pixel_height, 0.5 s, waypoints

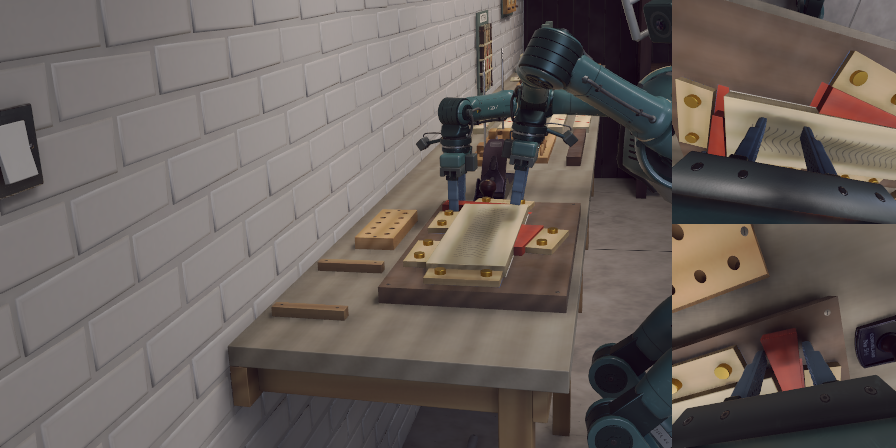R 245 476 1838, 0 100 0, 39 0 92, 50. L 350 430 1685, -17 99 1, -31 -5 -95, 48. Base. Camera 523, -2 27 96, 100 6 0

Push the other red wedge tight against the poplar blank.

R446191069500481500500 L517192088504500509500
